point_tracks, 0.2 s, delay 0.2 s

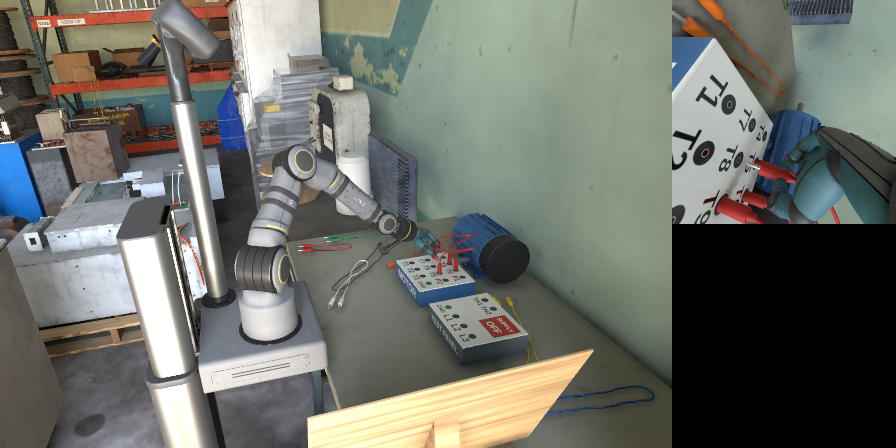R 304 86 1389, 72 70 -1, 43 -43 79, 1, tips 13 28 90, 16 45 91, 6 37 53. Base. Camera 764, -6 -91 -41
0: (408.6, 223.8, 1.390)
1: (436.8, 253.7, 1.380)
2: (438.7, 250.3, 1.397)
3: (0.013, 0.028, 0.090)
4: (0.016, 0.045, 0.091)
5: (0.006, 0.037, 0.053)
base: (0.000, 0.000, 0.000)

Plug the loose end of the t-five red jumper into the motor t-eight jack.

0: (409.4, 225.9, 1.395)
1: (437.6, 255.6, 1.385)
2: (439.3, 252.4, 1.401)
3: (0.018, 0.050, 0.076)
4: (0.021, 0.026, 0.075)
